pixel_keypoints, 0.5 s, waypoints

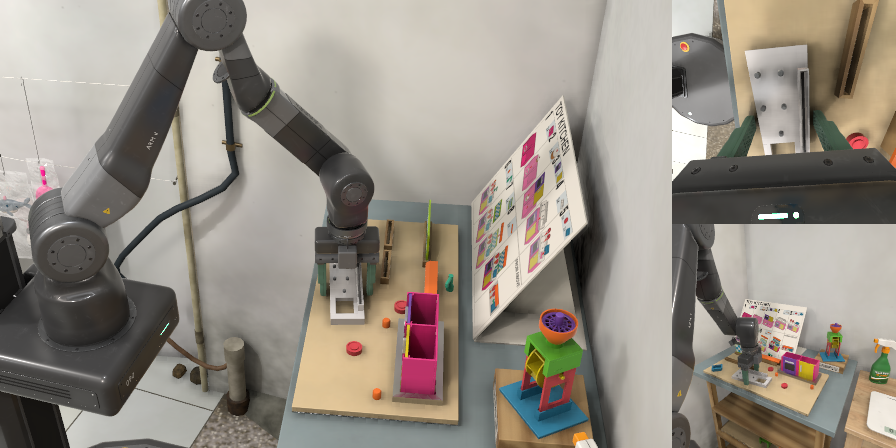R 19 114 1660, 0 81 58, 100 -1 1, 72. Base. Camera 1090, 0 -81 -58

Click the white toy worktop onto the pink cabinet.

R510513500498593500521592500
